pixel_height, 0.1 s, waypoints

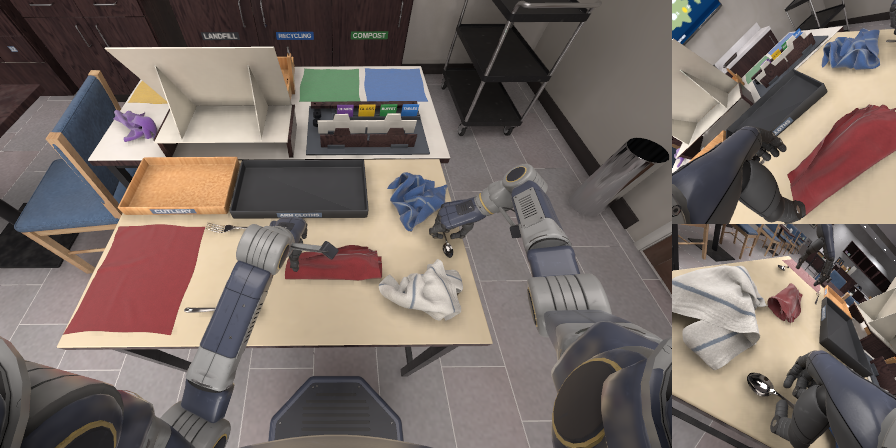R 303 693 418, 0 100 0, -100 0 1, 8, tips 17 30 106, 18 64 108, 6 43 75, -10 40 66, -22 39 59. L -90 615 336, 0 100 0, -9 0 -100, 73, tips 15 -3 125, 21 -91 125, 4 -91 126, -13 -92 121, -28 -92 108. Base. Head 0 56. Camera 706, 0 83 56, 100 0 0

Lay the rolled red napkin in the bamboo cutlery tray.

R443238004500500500499t500501500m500500500r500500500l500500500 L317254084500496500501t500500500m500500500r500500500l500500500 B500500500 E497499
